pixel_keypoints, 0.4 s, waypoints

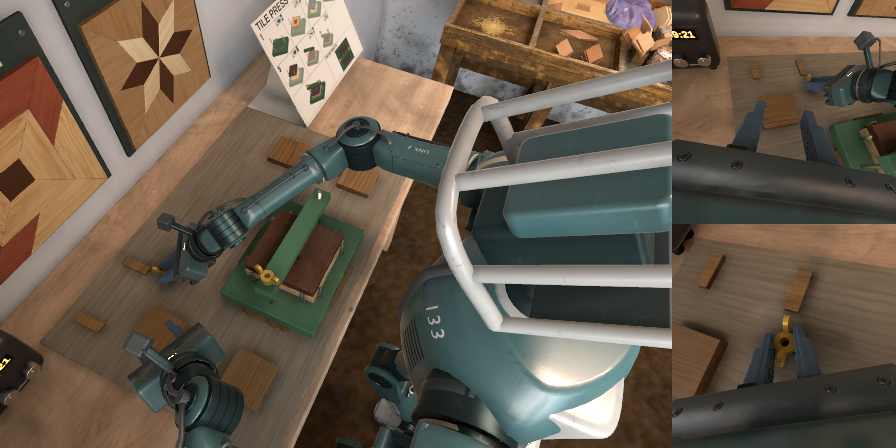R -355 100 902, -74 44 50, -11 -82 57, 22. L -271 176 660, -61 -17 78, 71 -55 44, 40. Base. Camera 848, 6 -57 -82

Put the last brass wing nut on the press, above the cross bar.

R381501465345546475346534462 L347721499340651501304689501 B499500500
